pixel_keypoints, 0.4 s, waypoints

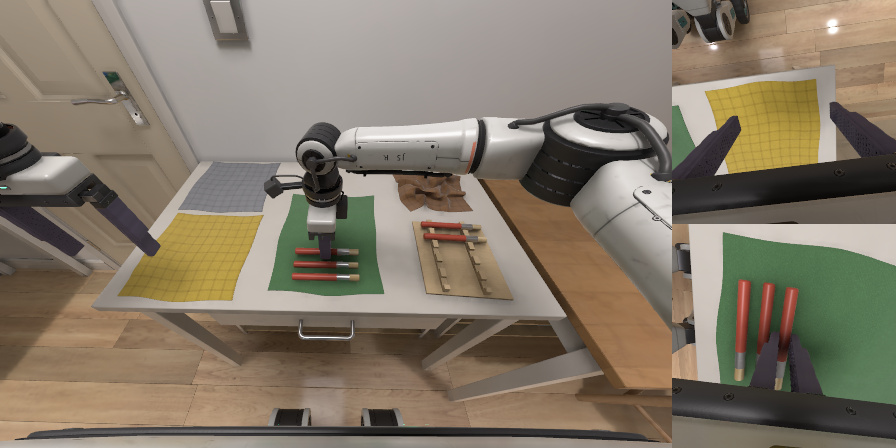R -24 61 528, 0 67 74, 2 -74 67, 15. L -393 40 392, 0 67 74, -100 0 0, 128. Base. Head 0 48. Camera 1261, 0 -67 -74

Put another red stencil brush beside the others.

R487492507489550511489536502 L210455500 B500500500
